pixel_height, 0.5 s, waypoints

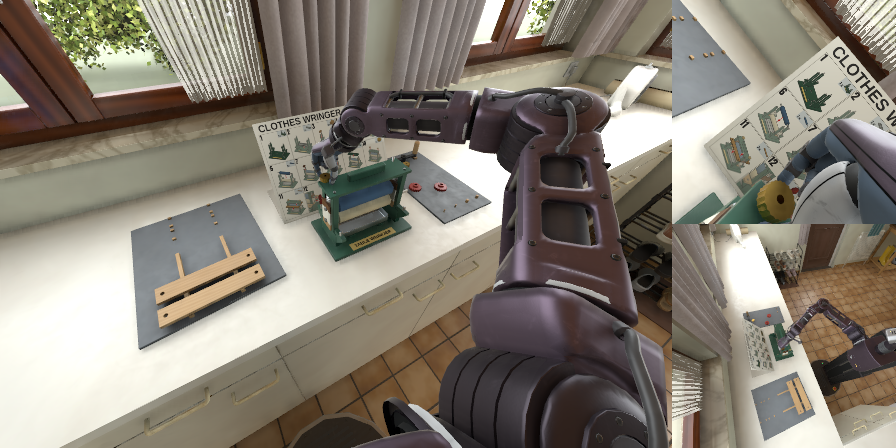R -27 350 500, 1 100 0, -68 1 73, 19, tips 11 17 104, 12 61 105, 6 36 61, -8 33 52, -18 33 47. Base. Head -28 46. Camera 559, 0 72 69, 100 0 0

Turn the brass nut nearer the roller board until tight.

R324176208500442501481t502511498i501486497m500500500r500501501l501500502 B500500500
